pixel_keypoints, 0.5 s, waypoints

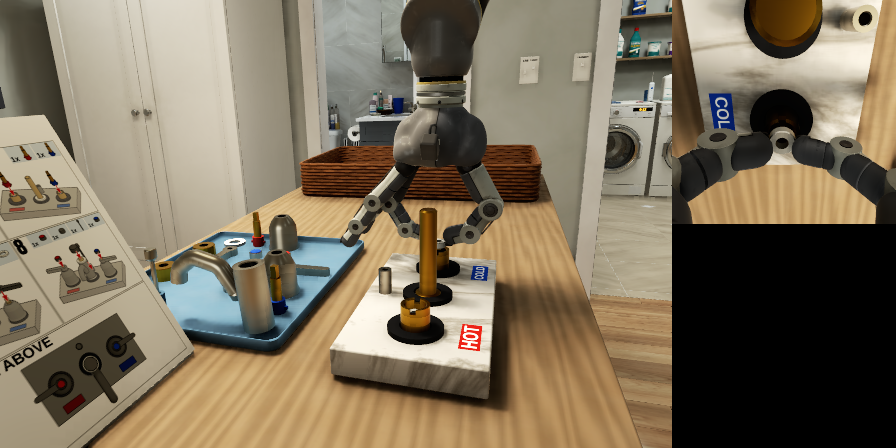R 135 22 626, 4 96 29, -93 -7 36, 13, tips 0 -20 158, 30 113 166, 0 16 160, -30 113 166. Base. Camera 1117, -5 -96 -28

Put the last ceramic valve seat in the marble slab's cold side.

R601394502607529506592527498t500502499i500500500m500497498r500500500 B500500500
